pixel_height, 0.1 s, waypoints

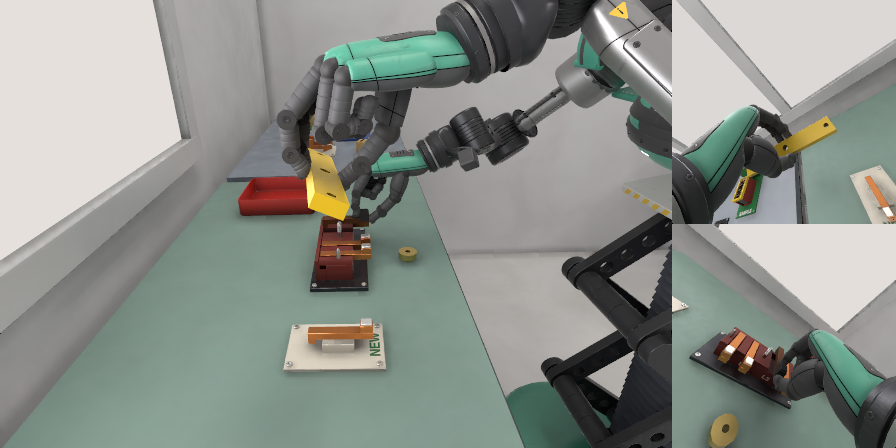R 37 302 678, -42 91 1, -90 -42 4, 5, tips 15 32 124, 16 61 125, 7 44 69, -9 40 61, -21 40 55. L -14 111 350, -43 90 -1, 90 43 5, 21, tips 15 -29 124, 24 -65 125, 6 -65 125, -10 -43 56, -22 -42 51. Base. Camera 378, -2 43 90, 100 5 0

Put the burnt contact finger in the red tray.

R356194103500500500495t501511497i502489496m500500498r499500497l500500498 L325166267500500500485t501485496i499506498m500506498r500501500l501502502 B500500500
